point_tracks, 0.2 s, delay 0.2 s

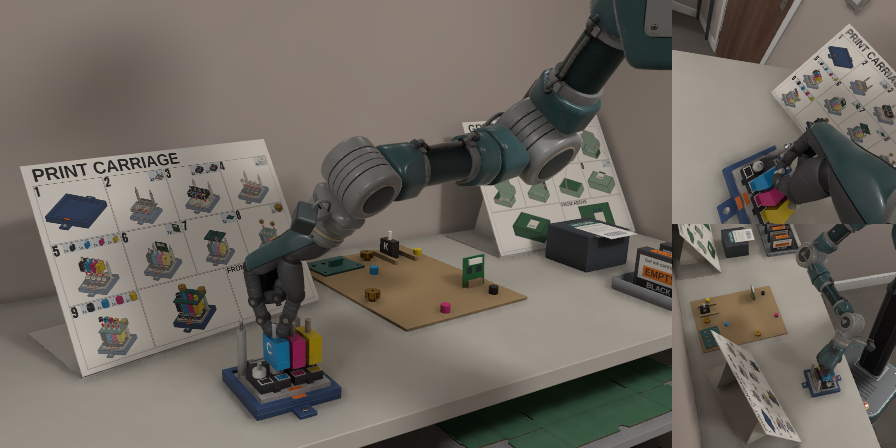R -76 126 864, -1 96 26, -90 -13 41, 0, tips 15 37 124, 16 55 126, 7 44 66, -10 37 59, -21 41 52. Base. Camera 445, 1 -97 -26
0: (273.2, 231.7, 0.833)
1: (281.1, 326.2, 0.860)
2: (267.1, 323.2, 0.869)
3: (0.015, 0.037, 0.124)
4: (0.016, 0.055, 0.126)
5: (0.007, 0.044, 0.066)
6: (-0.010, 0.037, 0.059)
7: (-0.021, 0.041, 0.052)
base: (0.000, 0.000, 0.000)

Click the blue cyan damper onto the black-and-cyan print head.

0: (274.2, 233.0, 0.835)
1: (281.6, 327.5, 0.862)
2: (267.5, 324.4, 0.870)
3: (0.016, 0.048, 0.120)
4: (0.018, 0.044, 0.122)
6: (-0.010, 0.038, 0.059)
